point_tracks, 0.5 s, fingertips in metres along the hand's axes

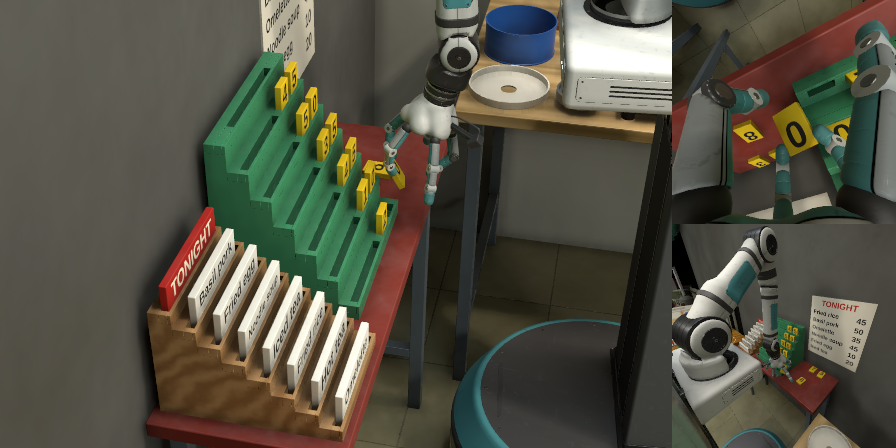R 137 -106 2050, -28 77 57, -96 -26 -13, 66, tips 0 -38 145, 98 -32 141, 27 33 146, -26 33 146, -101 -33 139. Base. Camera 1191, -1 -82 -58
0: (431.7, 110.5, 1.982)
1: (432.1, 171.1, 2.056)
2: (387.5, 158.6, 2.045)
3 thumb: (0.000, -0.038, 0.145)
4 index: (0.098, -0.032, 0.141)
5 middle: (0.027, 0.033, 0.146)
6 ring: (-0.026, 0.033, 0.146)
7 little: (-0.101, -0.033, 0.139)
base: (0.000, 0.000, 0.000)

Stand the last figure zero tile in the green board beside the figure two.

0: (440.7, 140.5, 1.939)
1: (426.9, 199.9, 2.014)
2: (387.2, 177.1, 2.006)
3 thumb: (0.000, -0.039, 0.145)
5 middle: (0.024, 0.032, 0.146)
6 ring: (-0.024, 0.032, 0.145)
7 little: (-0.098, -0.032, 0.141)
